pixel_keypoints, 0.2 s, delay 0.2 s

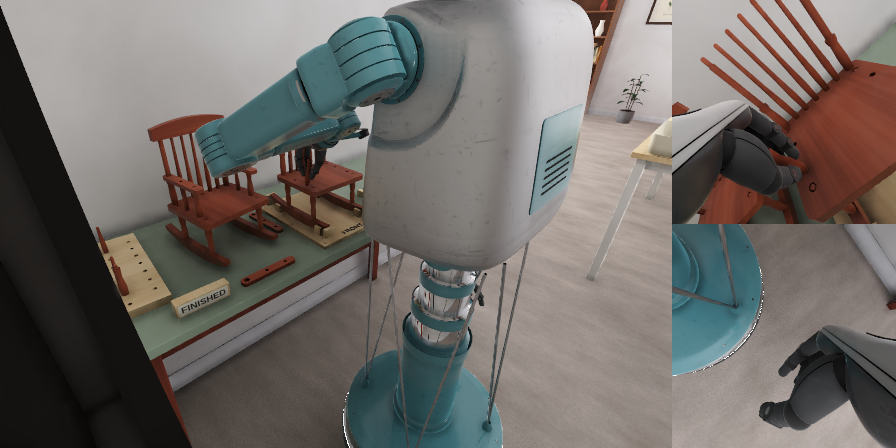R 450 261 1176, 50 87 -2, -56 34 76, 24, tips 15 19 124, 16 74 126, 6 43 74. L -74 -141 989, -15 80 58, 68 51 -53, 8, tips 15 -35 124, 23 -56 126, 6 -59 125. Base. Camera 1260, 0 -87 -49

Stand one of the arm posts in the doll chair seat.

R617570500642615497629619503t500500501i500500500m500500501 L472358514473424506469420503t502487496i498507498m500507497 B500500500
